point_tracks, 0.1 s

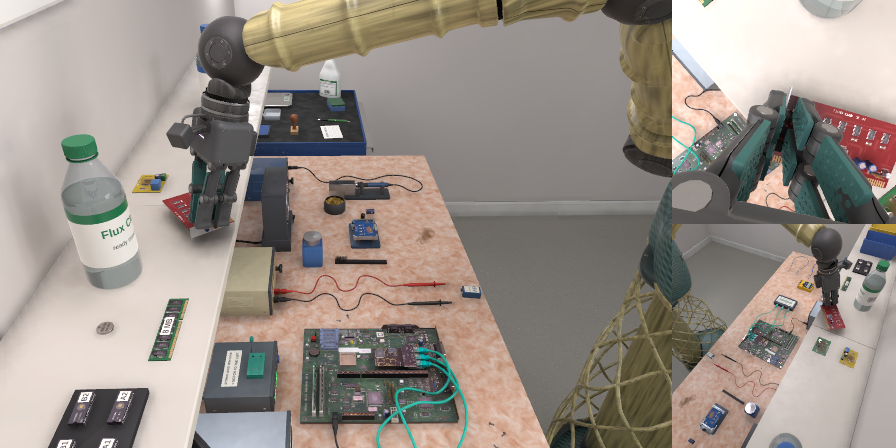R -185 -16 741, -23 89 39, -61 -45 65, 10. Camera 839, 2 -83 -55
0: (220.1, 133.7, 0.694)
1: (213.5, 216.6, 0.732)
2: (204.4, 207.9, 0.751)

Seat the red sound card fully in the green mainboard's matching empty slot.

0: (232.8, 127.1, 0.707)
1: (230.1, 209.1, 0.745)
2: (220.6, 204.9, 0.754)
